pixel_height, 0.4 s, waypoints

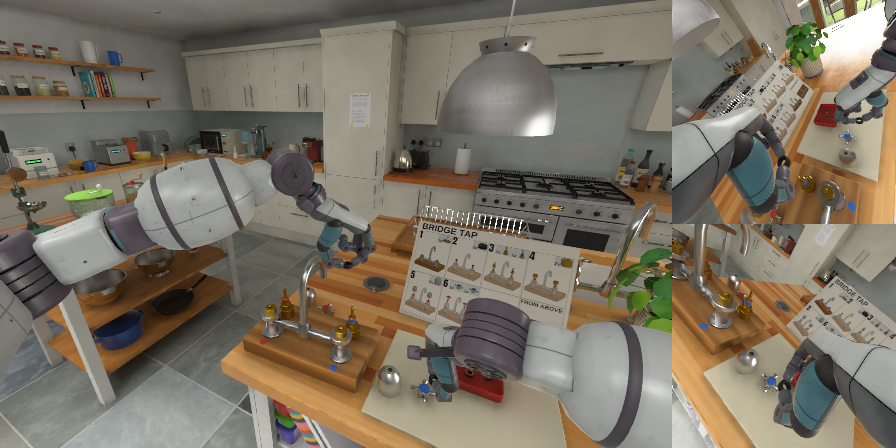R 199 512 429, 0 100 0, 11 0 99, 5, tips 24 39 133, 27 75 135, 9 55 81. L 25 342 589, 0 100 0, -92 0 -39, 6, tips 24 -39 133, 27 -76 135, 9 -55 81. Base. Head 23 22. Camera 617, 0 38 93, 100 0 0

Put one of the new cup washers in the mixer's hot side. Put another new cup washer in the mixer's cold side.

R388347132500500500495t500503499i501497499m500500500 L281247301500462500494t501497499i500503499m500500500 B500500500 E499500
